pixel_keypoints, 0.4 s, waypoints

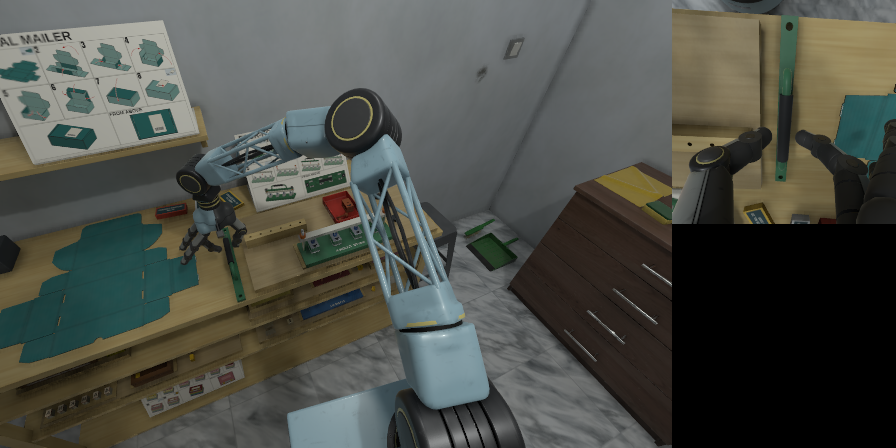R -355 67 976, -1 70 71, -92 28 -28, 31, tips 0 -28 176, 30 125 157, 0 26 178, -30 124 157. Camera 1634, 0 -70 -71

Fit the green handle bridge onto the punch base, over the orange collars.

R381494510397530508385536510t500505500i500501500m500496500r500500500
